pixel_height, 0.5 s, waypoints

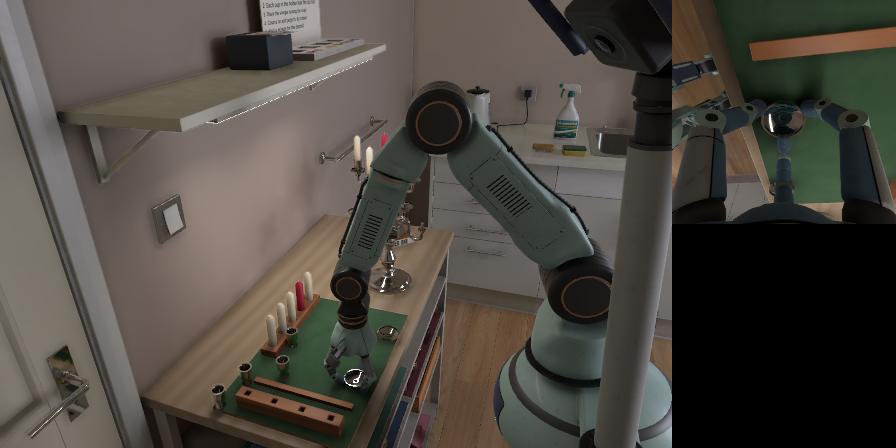R 9 752 799, 1 100 0, -53 1 85, 46, tips 0 -31 146, 26 15 146, -28 16 146. Base. Camera 775, -2 43 90, 100 4 0

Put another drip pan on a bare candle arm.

R357362051501500500485t500511496i487492494m515492495 B500500500
